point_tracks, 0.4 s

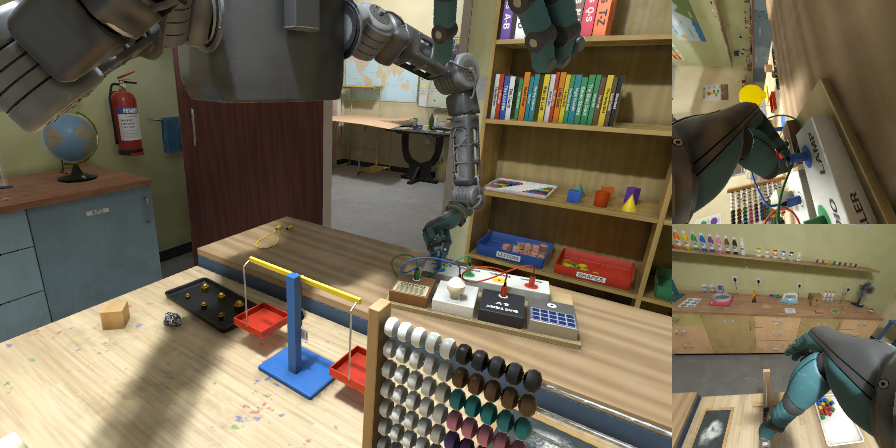R 129 -143 341, 37 78 51, 53 27 -81, 96, tips 15 -12 123, 21 106 124, 4 106 125, -13 107 122. L 284 90 1158, -2 84 -54, 100 3 1, 0, tips 10 -39 124, 16 -55 126, 6 -45 63, -10 -43 56. Base. Camera 539, 2 -94 -33
0: (462.0, -133.5, 0.280)
1: (442.4, 49.7, 0.387)
2: (563.9, 39.9, 0.294)
3: (0.015, -0.012, 0.123)
4: (0.021, 0.106, 0.124)
5: (0.004, 0.106, 0.125)
6: (-0.013, 0.107, 0.122)
10: (433.6, 219.2, 1.223)
11: (442.1, 255.8, 1.158)
12: (434.8, 255.6, 1.158)
13: (0.010, -0.039, 0.124)
14: (0.016, -0.055, 0.126)
15: (0.006, -0.045, 0.063)
16: (-0.010, -0.043, 0.056)
base: (0.000, 0.000, 0.000)

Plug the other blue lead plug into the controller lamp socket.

0: (461.7, -134.6, 0.280)
1: (442.1, 49.1, 0.387)
2: (563.7, 39.1, 0.294)
10: (433.6, 221.6, 1.225)
11: (442.3, 258.4, 1.161)
12: (435.0, 258.3, 1.161)
13: (0.016, -0.045, 0.123)
14: (0.018, -0.044, 0.123)
15: (0.006, -0.044, 0.065)
16: (-0.010, -0.043, 0.058)
